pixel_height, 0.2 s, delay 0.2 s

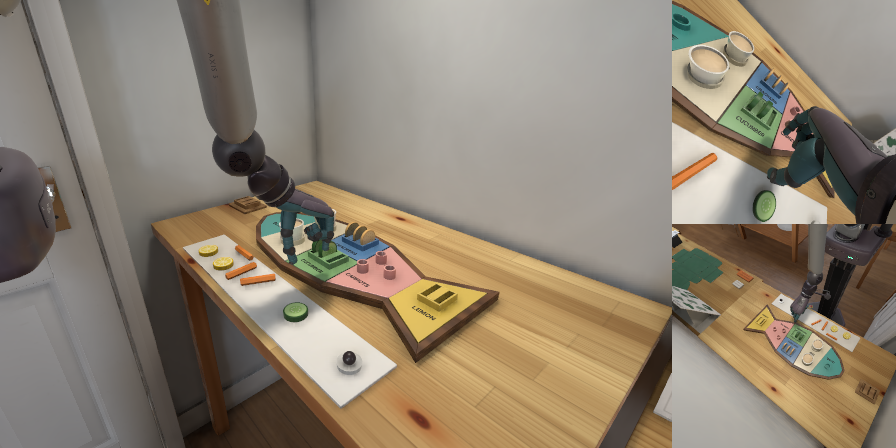R -57 324 611, 6 100 -6, 77 0 64, 40, tips 15 9 124, 15 84 125, 6 44 74, -10 40 66, -21 40 59. Base. Camera 413, -1 40 91, 100 2 0

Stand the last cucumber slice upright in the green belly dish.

R294264089451500461499t500500500i500500500m500500500l500500500
